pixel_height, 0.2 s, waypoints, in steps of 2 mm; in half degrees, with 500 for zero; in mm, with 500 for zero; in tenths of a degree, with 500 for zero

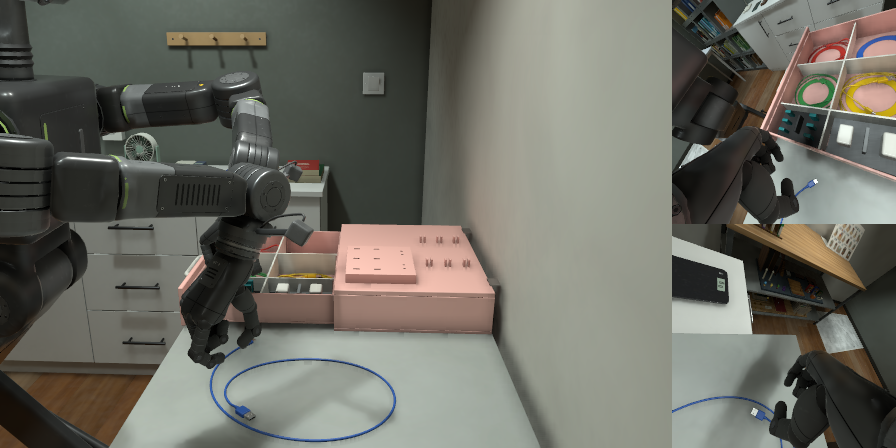R -139 406 684, 14 98 15, -69 21 -69, 12, tips 18 28 107, 18 66 108, 7 43 74, -10 41 66, -21 39 60. L -166 404 941, 16 98 -13, 74 -20 -64, 14, tips 17 -26 106, 17 -68 108, 6 -43 74, -10 -40 66, -21 -39 60. Base. Camera 1324, 0 31 95, 100 0 0

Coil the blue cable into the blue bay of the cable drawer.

R231354459500500500499t500500500i500501500m500500499l500500500 L241276460500500500501t501500500i500500500m500499499r500500500l501501500 B501472501
